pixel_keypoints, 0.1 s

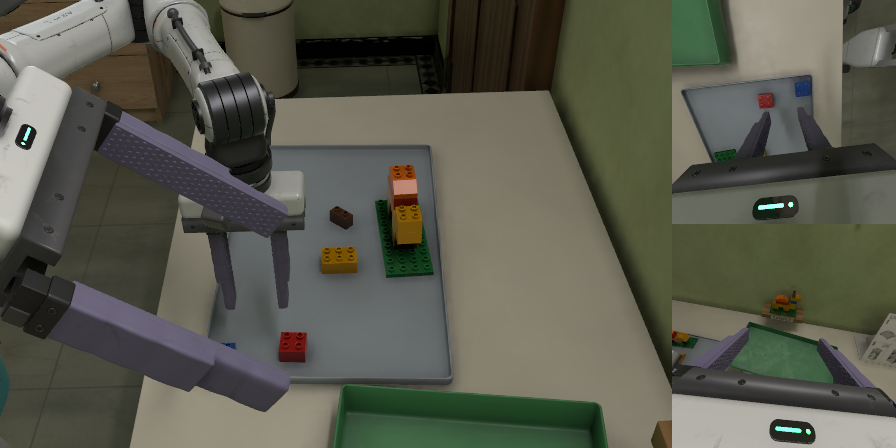R -43 38 479, 80 43 41, 5 64 -77, 128. L -93 84 978, 4 76 65, -100 3 2, 50. Base. Camera 774, -3 -77 -64

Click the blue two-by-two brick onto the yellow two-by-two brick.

R230460499 L380528489362643490422642490 B500500500
